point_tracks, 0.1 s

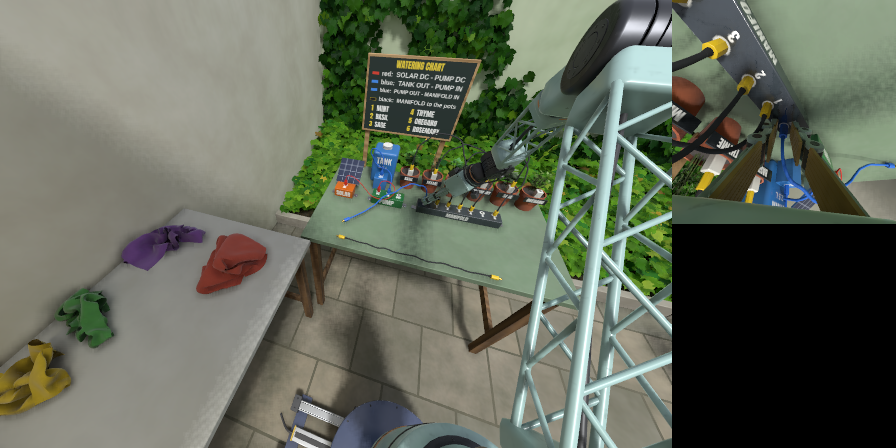R 454 -123 1094, -33 26 91, -80 44 -42, 26. Base. Camera 782, 0 -69 -73
0: (447.2, 187.9, 0.985)
1: (430.9, 196.0, 1.103)
2: (425.1, 199.7, 1.084)
base: (0.000, 0.000, 0.000)

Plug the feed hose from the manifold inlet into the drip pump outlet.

0: (448.4, 187.3, 0.979)
1: (431.8, 195.5, 1.097)
2: (426.0, 199.2, 1.078)
